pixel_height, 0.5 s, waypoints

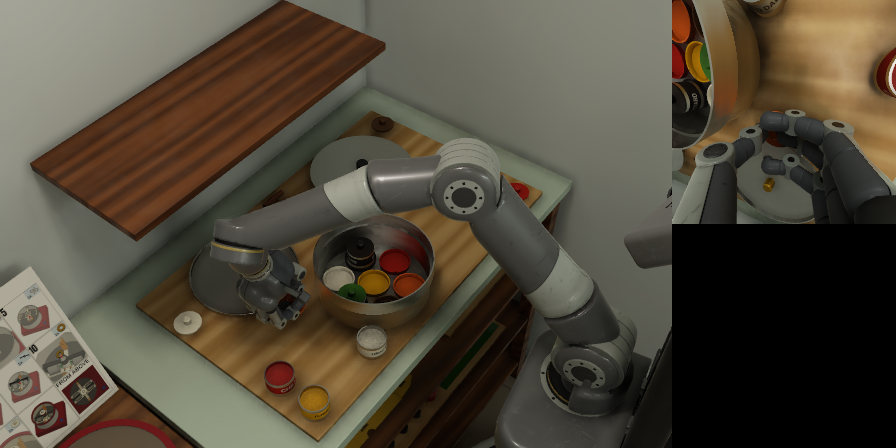R -151 1256 976, 19 95 25, -59 31 -75, 9, tips 0 -31 180, 30 -16 152, 0 1 169, -30 -16 152. Base. Camera 1321, -3 73 69, 100 4 0

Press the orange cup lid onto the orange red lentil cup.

R299249153500498500491t500512497i500500500m500489493r500500500 B500500500
